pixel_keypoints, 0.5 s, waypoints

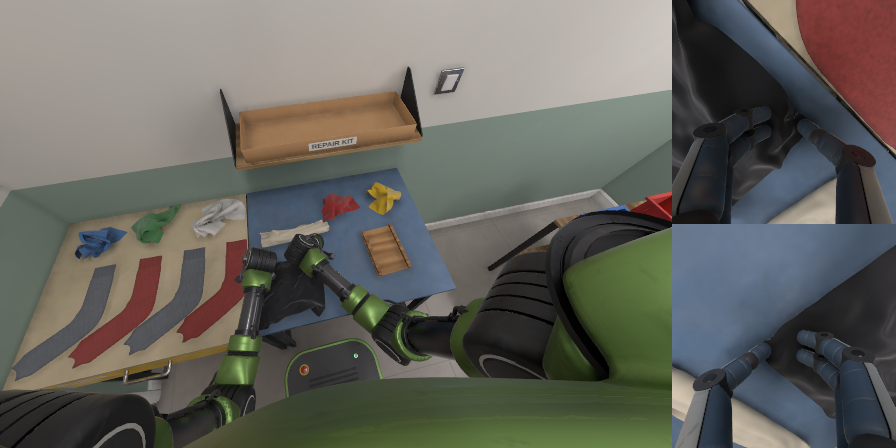R -80 141 938, -1 53 85, -39 78 -49, 28, tips 0 -23 145, 12 23 147, -12 21 147. L -267 188 908, 1 53 85, -75 -55 35, 28, tips 0 24 145, 12 -22 146, -12 -21 147. Base. Camera 1669, 0 -53 -85

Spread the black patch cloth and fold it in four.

R475535497479551493476560501t500508500i500490500m500489500 L421557498427572495432579501t500492500i500509500m500511500 B500500500
